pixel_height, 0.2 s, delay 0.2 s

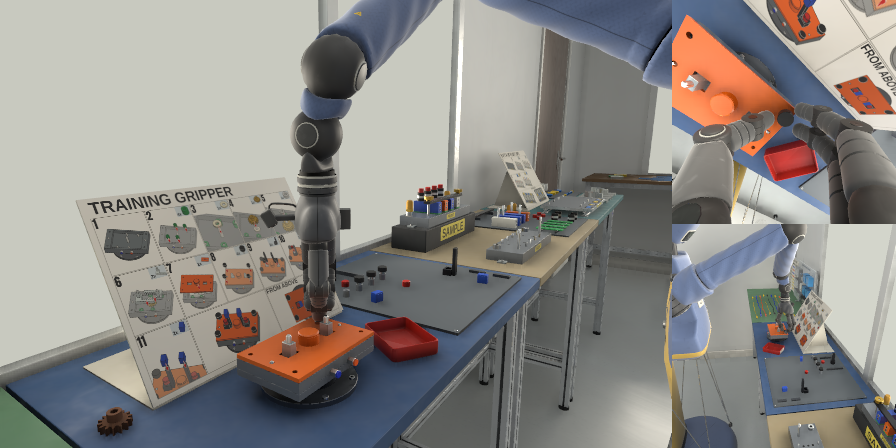R -29 260 691, 0 100 4, -3 -4 100, 25, tips 0 -24 177, 15 23 178, -15 23 178. Base. Camera 342, 0 19 98, 100 1 0

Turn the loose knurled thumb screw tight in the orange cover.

R319304079500417500495t500504500i500497500m500495500 B500500500
